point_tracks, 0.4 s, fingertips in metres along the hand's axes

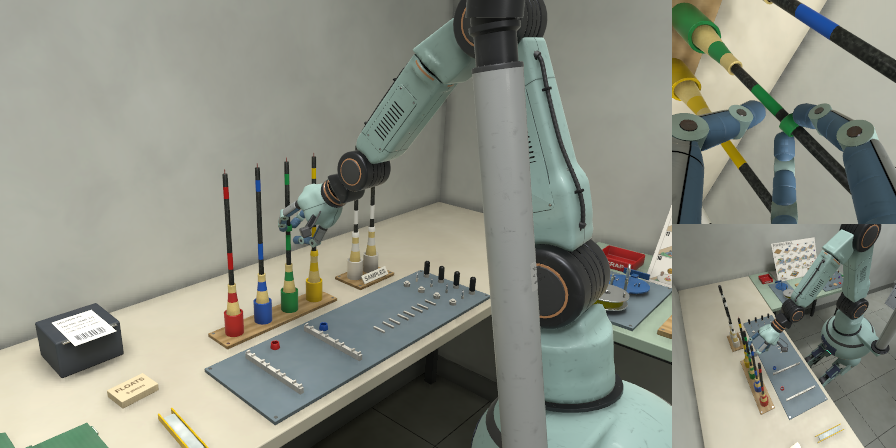R -92 8 1203, -57 43 70, -47 -87 16, 23, tips 0 -25 147, 15 9 150, -14 9 150. Base. Camera 603, 1 -94 -33
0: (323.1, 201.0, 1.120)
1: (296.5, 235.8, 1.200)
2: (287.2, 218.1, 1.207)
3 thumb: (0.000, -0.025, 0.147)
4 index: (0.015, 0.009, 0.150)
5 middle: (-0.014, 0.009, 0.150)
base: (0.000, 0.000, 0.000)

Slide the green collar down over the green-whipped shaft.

0: (323.3, 228.6, 1.139)
1: (295.3, 257.9, 1.220)
2: (289.3, 246.2, 1.224)
4 index: (0.009, 0.008, 0.148)
5 middle: (-0.009, 0.008, 0.148)
